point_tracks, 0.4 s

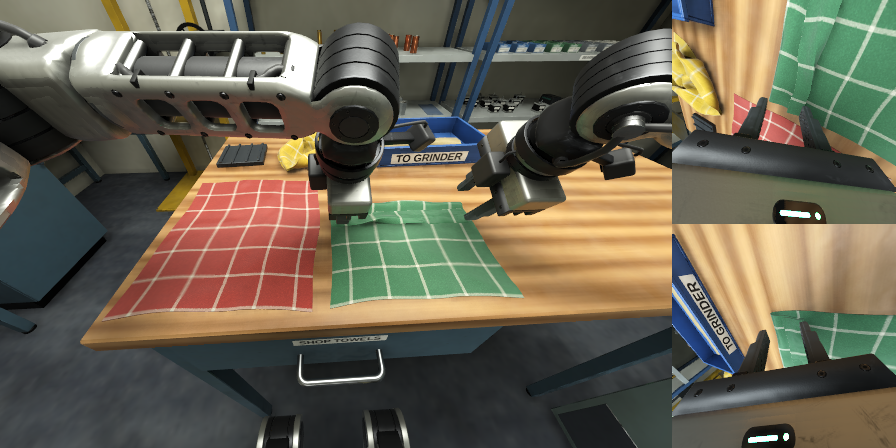R 225 -40 376, -3 31 95, 5 95 -31, 43. L 9 -35 366, -3 31 95, 5 95 -31, 46. Base. Head -3 43. Camera 1120, 0 -73 -68
0: (531.2, 156.7, 0.262)
1: (464.9, 182.0, 0.386)
2: (473.9, 216.7, 0.366)
10: (346.4, 158.7, 0.252)
11: (341.9, 220.6, 0.356)
12: (339.6, 183.5, 0.376)
base: (0.000, 0.000, 0.000)
head: (-0.050, 0.751)

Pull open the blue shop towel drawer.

0: (549.8, 155.2, 0.239)
1: (475.5, 198.4, 0.359)
2: (492.6, 234.7, 0.326)
10: (347.2, 158.5, 0.230)
11: (344.0, 239.3, 0.317)
12: (340.8, 201.7, 0.350)
head: (-0.047, 0.751)
